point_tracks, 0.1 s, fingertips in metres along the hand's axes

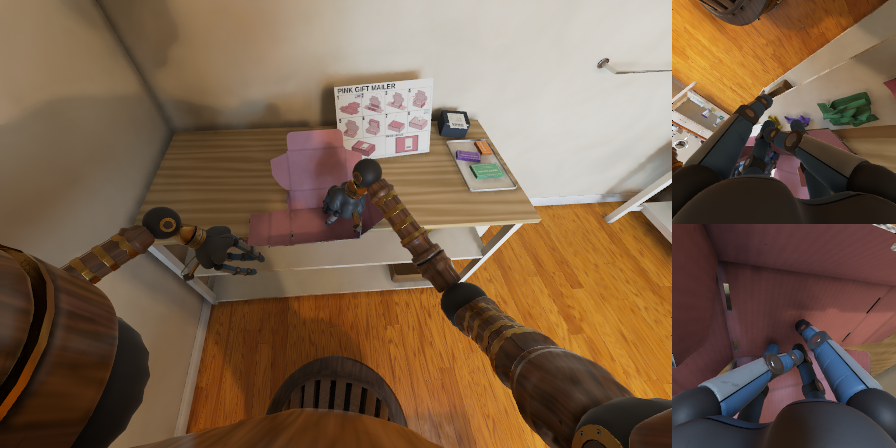R -5 -32 973, -33 39 86, -82 -58 -5, 0, tips 0 27 161, 31 6 190, -1 35 190, -30 5 189. L -285 122 857, 52 44 73, -85 38 37, 0, tips 0 -28 160, 32 -5 190, -1 -37 190, -32 -3 190. Base. Head 8 55. Camera 1607, 0 -57 -82
0: (345.3, 199.3, 0.869)
1: (335.8, 215.9, 0.973)
2: (331.5, 212.8, 0.972)
3 thumb: (0.000, 0.027, 0.161)
4 index: (0.031, 0.006, 0.190)
5 middle: (-0.001, 0.035, 0.190)
6 ring: (-0.030, 0.005, 0.189)
10: (216.7, 246.6, 0.769)
11: (245.6, 261.4, 0.860)
12: (250.1, 259.4, 0.853)
13 thumb: (0.000, -0.028, 0.160)
14 index: (0.032, -0.005, 0.190)
15 middle: (-0.001, -0.037, 0.190)
16 ring: (-0.032, -0.003, 0.190)
base: (0.000, 0.000, 0.000)
head: (0.140, 0.959)

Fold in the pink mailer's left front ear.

0: (344.4, 201.3, 0.878)
1: (335.4, 217.8, 0.981)
2: (331.0, 214.8, 0.981)
3 thumb: (0.000, 0.028, 0.160)
4 index: (0.035, 0.001, 0.191)
5 middle: (-0.001, 0.032, 0.189)
6 ring: (-0.035, -0.002, 0.190)
10: (225.1, 246.2, 0.782)
11: (255.9, 259.4, 0.868)
12: (259.9, 257.1, 0.859)
13 thumb: (0.000, -0.030, 0.158)
14 index: (0.032, -0.005, 0.189)
15 middle: (-0.001, -0.034, 0.190)
head: (0.143, 0.959)
